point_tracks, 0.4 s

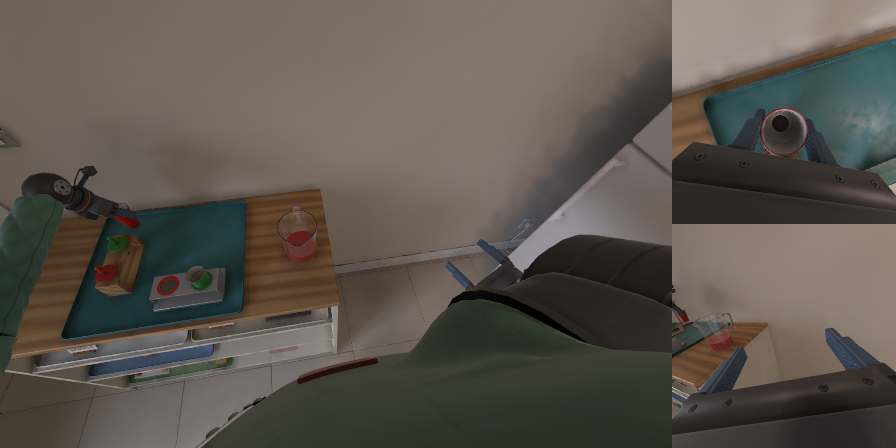R 351 84 738, -54 -64 54, 84 -48 27, 110. L -679 -39 880, 15 21 97, 93 30 -21, 52. Base. Camera 825, 0 -58 -82
0: (505.0, 289.1, 0.673)
1: (448.2, 267.0, 0.721)
2: (482.7, 242.4, 0.756)
10: (84.1, 200.0, 0.764)
11: (131.5, 214.1, 0.872)
12: (114.1, 207.4, 0.887)
base: (0.000, 0.000, 0.000)

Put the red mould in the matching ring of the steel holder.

0: (504.9, 289.1, 0.673)
1: (448.2, 267.0, 0.721)
2: (482.7, 242.5, 0.756)
10: (84.1, 211.0, 0.711)
11: (134.4, 224.6, 0.819)
12: (117.3, 217.4, 0.834)
